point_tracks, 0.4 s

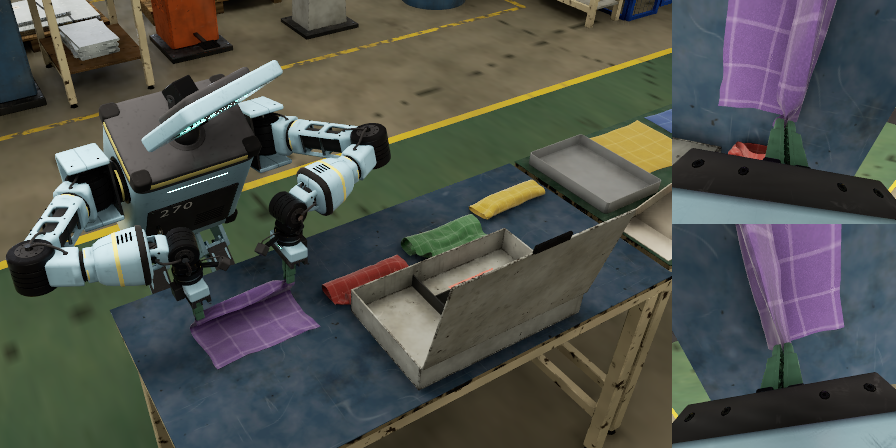R -330 214 1682, 5 78 63, 53 51 -68, 3. L -119 135 1785, -3 81 59, -52 -51 68, 3. Base. Camera 1272, -1 -80 -61
0: (188.3, 275.8, 1.607)
1: (195.6, 309.5, 1.690)
2: (199.4, 315.1, 1.674)
10: (287.5, 238.4, 1.715)
11: (285.9, 273.5, 1.793)
12: (290.2, 278.6, 1.777)
base: (0.000, 0.000, 0.000)

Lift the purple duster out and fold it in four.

0: (193.5, 289.8, 1.606)
1: (200.8, 323.1, 1.688)
2: (204.1, 328.2, 1.674)
10: (292.3, 251.3, 1.714)
11: (290.3, 285.6, 1.793)
12: (295.1, 291.4, 1.776)
